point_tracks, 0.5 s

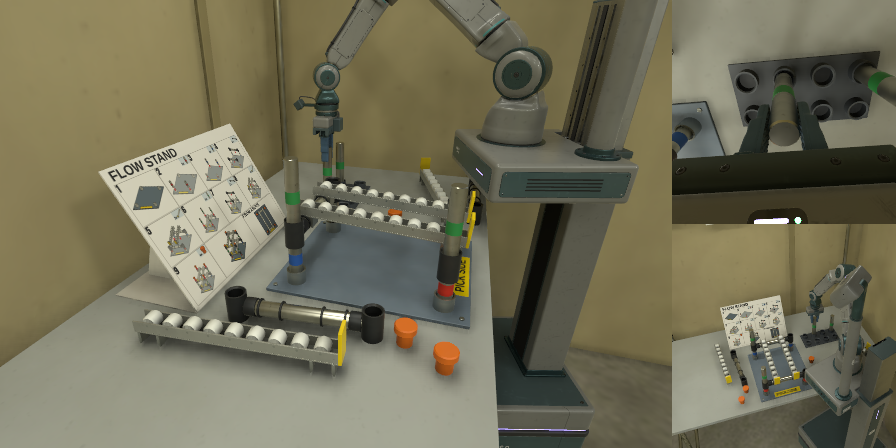R -26 -203 1194, 0 90 43, 30 -41 86, 27. Base. Camera 1227, 0 -90 -43
0: (325.7, 113.8, 1.142)
1: (323.5, 157.0, 1.173)
2: (328.6, 152.8, 1.214)
base: (0.000, 0.000, 0.000)

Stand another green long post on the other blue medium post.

0: (327.3, 82.2, 1.028)
1: (326.7, 129.8, 1.071)
2: (328.4, 128.3, 1.089)
